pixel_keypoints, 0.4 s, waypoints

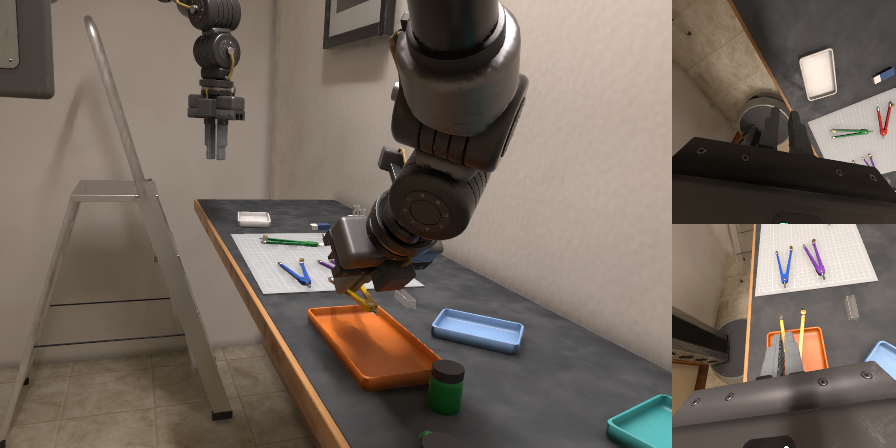R 14 68 624, -37 49 79, 90 -4 44, 5. L -255 -149 1130, -6 98 21, 93 12 -33, 14. Base. Camera 257, 6 -98 -21

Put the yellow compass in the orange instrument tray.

R580529420517605431532603429 L376305509383392510369389509 B500500500
